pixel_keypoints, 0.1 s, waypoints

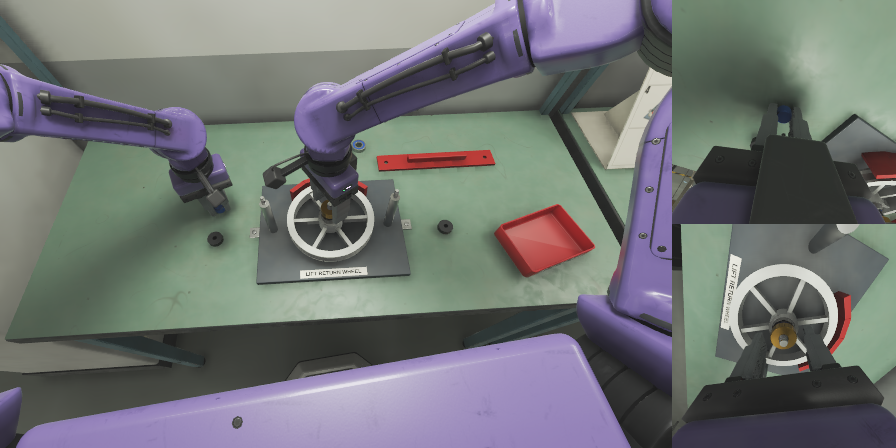R -11 -37 589, 0 48 88, -59 -71 39, 52. L -254 -39 679, 0 49 87, 90 -38 21, 20. Base. Head -9 61. Camera 596, 0 -48 -87

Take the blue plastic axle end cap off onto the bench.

R492412511504492509482453509 L362421508387470504379476510 B500500500 E501497
